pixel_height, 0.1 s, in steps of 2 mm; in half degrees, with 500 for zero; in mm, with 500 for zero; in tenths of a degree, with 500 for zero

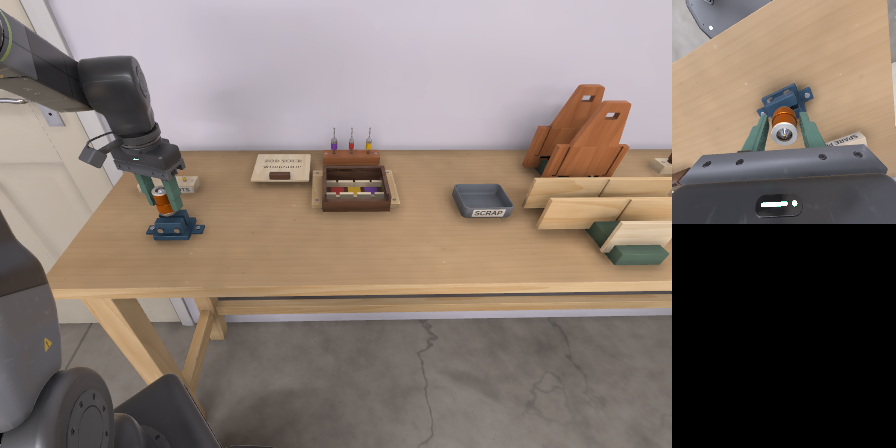R -327 423 538, 0 100 0, -95 0 32, 44. Base. Camera 1362, 1 67 75, 100 -1 0

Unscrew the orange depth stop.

R163200469501558501500 B500500500
